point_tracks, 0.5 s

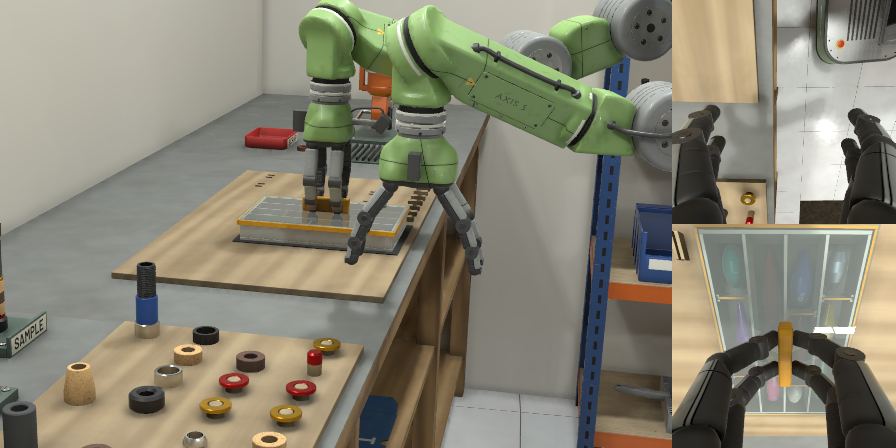R -13 -32 1650, -3 97 26, -17 25 -95, 7, tips 19 -10 146, 18 13 146, -18 12 146, -18 -11 146. L 96 38 1359, -2 96 27, 98 8 -19, 126, tips 18 74 147, 18 -74 147, -18 -74 146, -18 74 147. Base. Camera 1262, 3 -96 -26
0: (328.5, 120.4, 1.619)
1: (327.5, 198.8, 1.663)
2: (324.2, 203.1, 1.637)
3: (0.019, -0.010, 0.146)
4: (0.018, 0.013, 0.146)
5: (-0.018, 0.012, 0.146)
6: (-0.018, -0.011, 0.146)
10: (418.1, 157.1, 1.327)
11: (474.1, 258.9, 1.346)
12: (354.6, 249.1, 1.373)
13: (0.018, 0.074, 0.147)
14: (0.018, -0.074, 0.147)
15: (-0.018, -0.074, 0.146)
16: (-0.018, 0.074, 0.147)
base: (0.000, 0.000, 0.000)

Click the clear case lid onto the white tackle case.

0: (328.1, 118.9, 1.618)
1: (326.6, 197.9, 1.658)
2: (324.2, 201.1, 1.639)
3: (0.019, 0.016, 0.132)
4: (0.018, -0.022, 0.125)
5: (-0.018, -0.024, 0.124)
6: (-0.018, 0.024, 0.125)
10: (418.7, 156.9, 1.327)
11: (474.5, 258.8, 1.345)
12: (355.1, 248.8, 1.373)
13: (0.018, 0.074, 0.146)
15: (-0.018, -0.074, 0.147)
